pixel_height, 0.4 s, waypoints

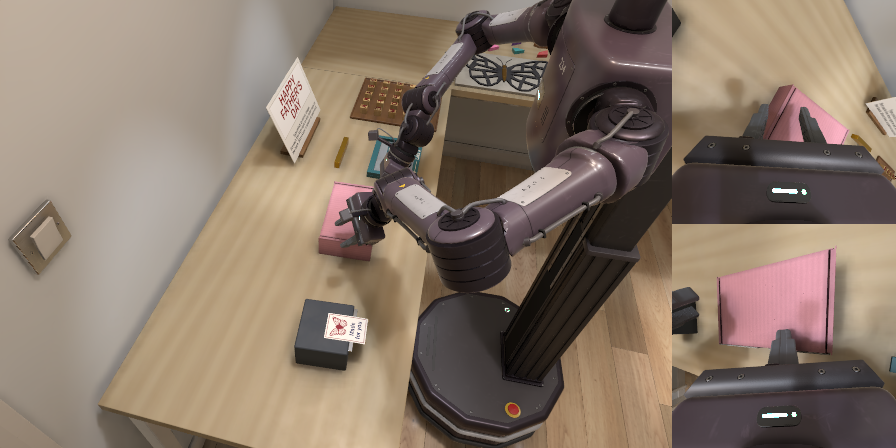R 117 860 888, -47 83 -29, 8 37 93, 0. L 36 831 736, -48 83 28, -25 -43 87, 44. Base. Camera 939, 2 74 68, 100 -2 0

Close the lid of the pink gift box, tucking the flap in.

R370189107497508494501 L361263107533465516492 B500500500
